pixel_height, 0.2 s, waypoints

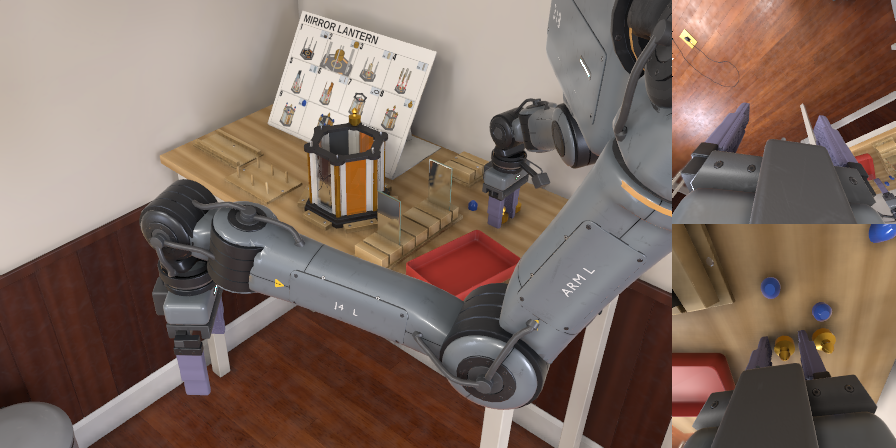R 325 904 1272, 0 100 0, 70 0 71, 40. L -182 671 659, 0 100 0, 5 0 100, 94. Base. Camera 917, -2 58 81, 100 3 0

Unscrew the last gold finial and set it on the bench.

R501215014500500500500 L205352247 B500500500
